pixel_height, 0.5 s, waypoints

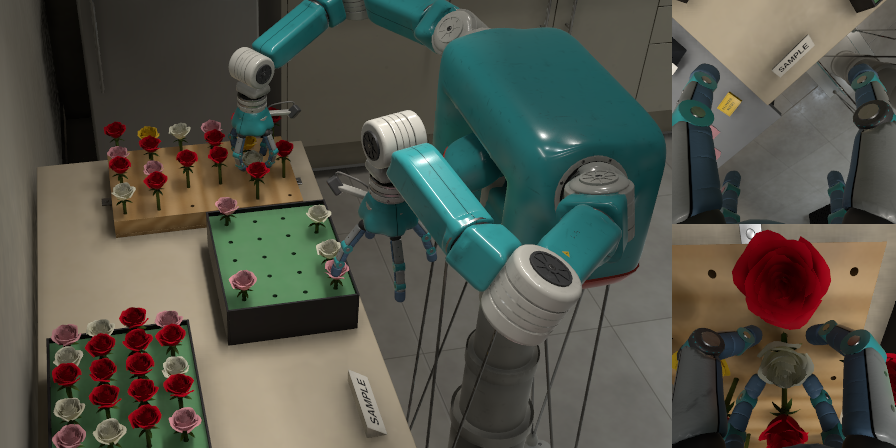R -136 1203 1790, 0 100 -1, -54 -1 -84, 54, tips 0 -34 123, 33 0 123, 0 33 123, -34 0 123. L 101 954 1155, 0 100 0, -26 0 96, 126, tips 0 73 123, 73 0 123, 0 -73 123, -73 0 123. Base. Camera 1259, 2 61 79, 100 -3 0

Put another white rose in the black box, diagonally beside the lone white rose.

R252163042500500500489t500507500i493500500m500493500r507500500 L383261305
